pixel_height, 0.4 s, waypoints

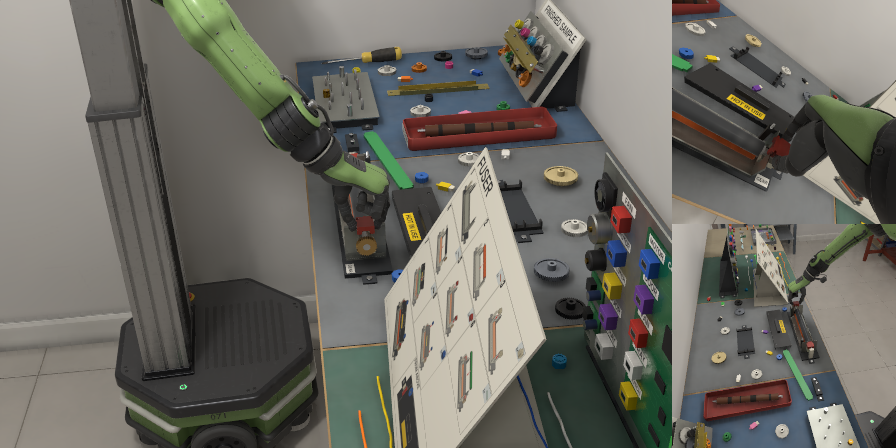R 3 755 1201, 0 100 0, 100 0 5, 12, tips 15 28 124, 15 65 125, 7 45 63, -10 43 55. Base. Camera 843, -3 53 85, 100 6 0

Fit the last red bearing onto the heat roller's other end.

R364222086500501501488t501515496i502487496m500500500r500499500 B500500500
